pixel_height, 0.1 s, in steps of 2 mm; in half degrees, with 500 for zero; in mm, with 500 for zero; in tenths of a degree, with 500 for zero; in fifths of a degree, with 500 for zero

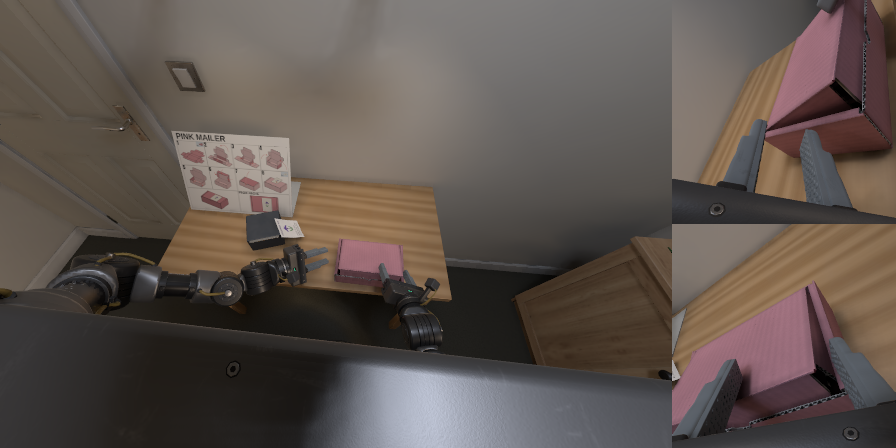R 178 684 271, -8 46 88, 92 37 -11, 75. L -39 676 319, 86 27 44, 4 82 -58, 30. Base. Head 6 57. Camera 1559, 0 84 54, 100 0 0

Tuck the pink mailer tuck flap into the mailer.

R392271437499500498501 L322255442497498499500 B500500500 E499500
